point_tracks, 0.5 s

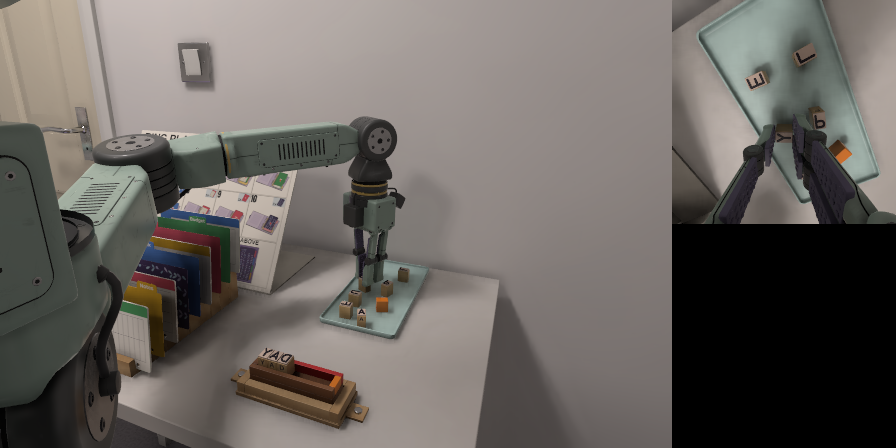R 57 88 796, 0 95 33, 64 25 -72, 20. Base. Camera 387, 0 -94 -33
0: (367.7, 208.8, 0.756)
1: (358.6, 267.0, 0.810)
2: (373.3, 274.1, 0.781)
base: (0.000, 0.000, 0.000)

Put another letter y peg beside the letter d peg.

0: (366.5, 178.5, 0.729)
1: (359.3, 239.5, 0.786)
2: (373.0, 245.9, 0.759)
